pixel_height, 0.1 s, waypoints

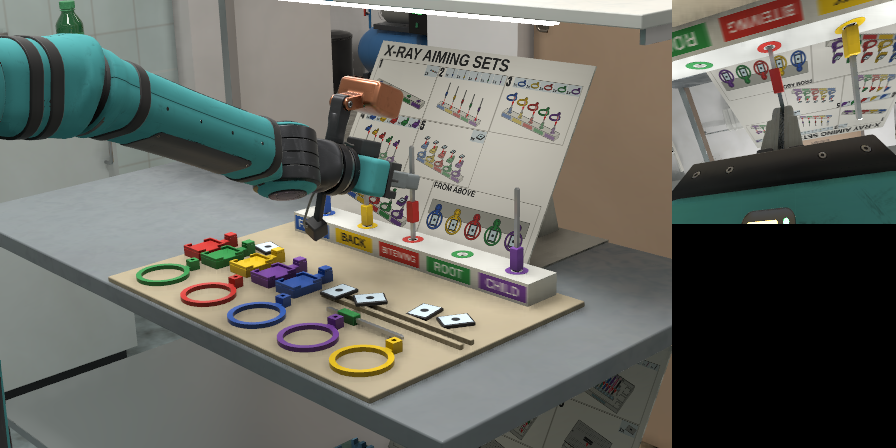R 79 419 1484, 71 32 63, -66 0 75, 4. Camera 545, -1 31 95, 100 4 0

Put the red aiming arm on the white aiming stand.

R406195103500501501496
